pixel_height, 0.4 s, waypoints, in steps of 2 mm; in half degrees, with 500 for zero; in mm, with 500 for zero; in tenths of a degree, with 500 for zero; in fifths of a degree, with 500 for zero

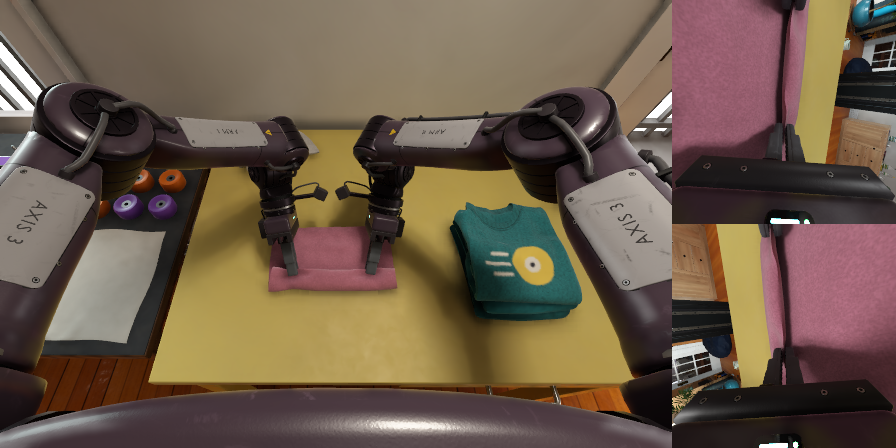R 73 608 297, -17 74 -65, 0 66 75, 5. L -90 609 294, 17 74 -66, 0 -66 -75, 4. Base. Head 0 56. Camera 1416, 0 83 55, 100 0 0

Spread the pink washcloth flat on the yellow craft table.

R370265404503501500501 L292266404503500500496 B500500500
